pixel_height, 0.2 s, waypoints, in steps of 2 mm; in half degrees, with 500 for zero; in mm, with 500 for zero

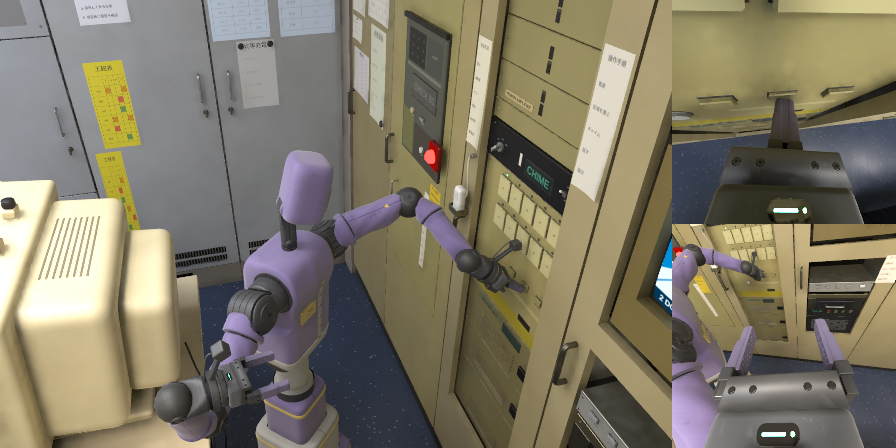R -127 754 688, 90 7 43, 44 -2 -90, 68. L 468 953 1149, 83 56 5, 6 0 -100, 0. Camera 2078, -1 54 84, 100 2 0

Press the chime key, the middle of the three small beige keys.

R274370662 L519286563500500500501
